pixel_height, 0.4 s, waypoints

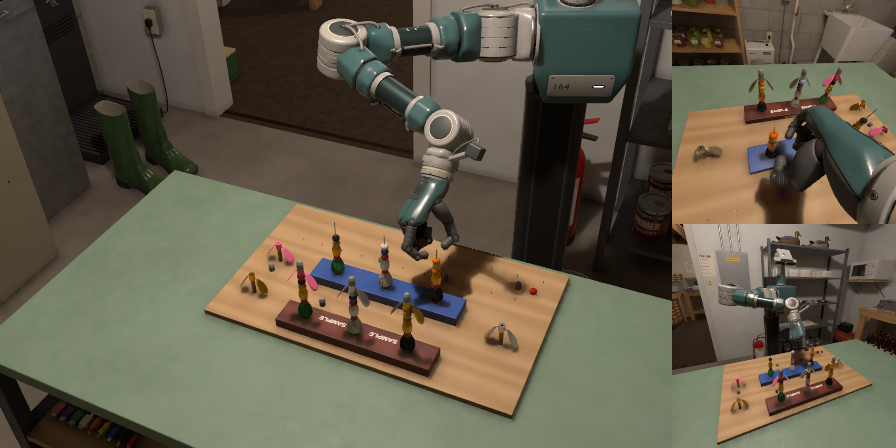R 119 934 1075, 25 89 -38, -87 4 -49, 16, tips 17 24 107, 17 68 107, 6 43 72, -10 41 63, -22 40 57. Base. Camera 1054, -4 62 78, 100 6 0

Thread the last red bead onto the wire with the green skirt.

R461254093499471501501t499501500i500501500m500500502r500500503l500500500 B500500500
